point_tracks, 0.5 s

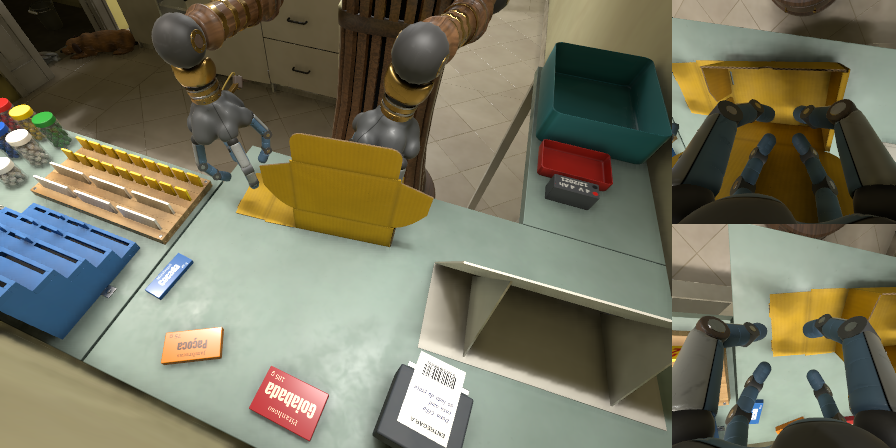R -216 -134 787, 15 60 79, 51 64 -58, 90, tips 0 -45 179, 48 0 179, 0 65 179, -42 0 178. L 66 -92 727, -20 56 81, 84 -33 43, 42, tips 0 31 179, 31 0 178, 0 -30 178, -30 0 179. Base. Camera 1463, 1 -58 -82
0: (219.8, 121.7, 0.692)
1: (233.6, 152.6, 0.818)
2: (250.1, 178.2, 0.755)
3: (0.000, -0.045, 0.179)
4: (0.048, 0.000, 0.179)
5: (0.000, 0.065, 0.179)
6: (-0.042, 0.000, 0.178)
10: (383.9, 137.0, 0.630)
11: (377.5, 175.9, 0.740)
12: (354.4, 183.7, 0.713)
13: (0.000, 0.031, 0.179)
14: (0.031, 0.000, 0.178)
15: (0.000, -0.030, 0.178)
16: (-0.030, 0.000, 0.179)
base: (0.000, 0.000, 0.000)

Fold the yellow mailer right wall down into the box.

0: (222.4, 126.8, 0.701)
1: (236.1, 158.7, 0.822)
2: (249.6, 179.6, 0.772)
3: (0.000, -0.042, 0.179)
4: (0.042, 0.000, 0.179)
5: (0.000, 0.048, 0.179)
10: (382.2, 137.5, 0.630)
11: (375.2, 175.9, 0.741)
12: (351.9, 183.7, 0.714)
14: (0.031, 0.000, 0.179)
15: (0.000, -0.031, 0.179)
16: (-0.031, 0.000, 0.179)
